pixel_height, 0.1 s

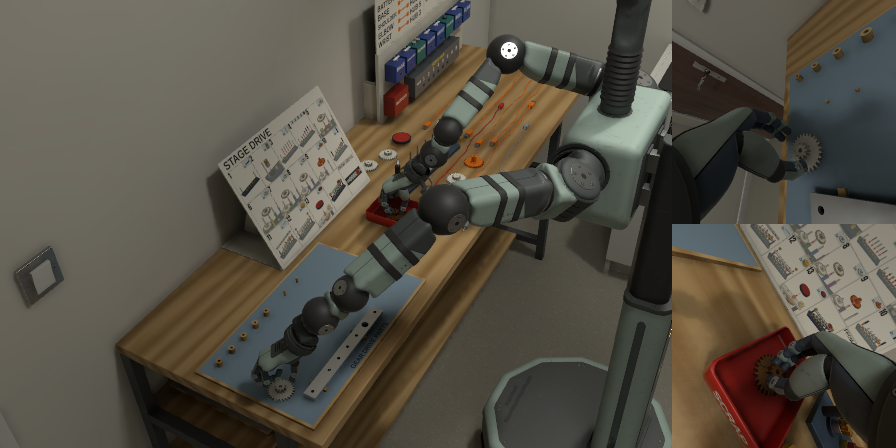R 75 1181 1556, -1 100 0, -96 0 28, 14, tips 12 25 104, 20 51 105, 5 53 105, -9 36 47. L -189 1156 991, 0 100 -1, 100 0 5, 40, tips 12 -13 104, 20 -65 105, 5 -66 105, -9 -34 55. Base. Camera 1203, -4 62 79, 100 7 0

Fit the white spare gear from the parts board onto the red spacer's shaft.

R394209022500500500486t502515495i499492497m500492497r500500500 L278379044500499500499t500499500i500500500m500501500r500500500 B500500500
